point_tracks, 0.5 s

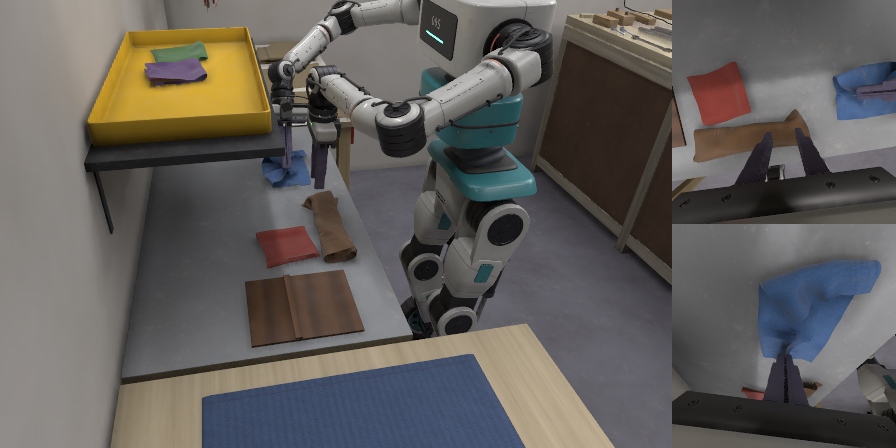R -141 -169 1498, 5 100 4, 96 -6 28, 3. L -47 -114 1333, -8 81 58, -21 -58 79, 42. Base. Camera 756, 1 -83 -56
0: (283.1, 120.9, 1.493)
1: (281.4, 163.5, 1.495)
2: (289.2, 163.3, 1.501)
10: (319.7, 134.7, 1.264)
11: (314.4, 171.6, 1.358)
12: (318.8, 184.2, 1.309)
base: (0.000, 0.000, 0.000)

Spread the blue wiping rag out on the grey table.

0: (276.5, 120.9, 1.540)
1: (276.6, 159.9, 1.512)
2: (283.6, 159.7, 1.517)
10: (315.7, 126.9, 1.318)
11: (309.4, 163.3, 1.410)
12: (313.4, 174.9, 1.361)
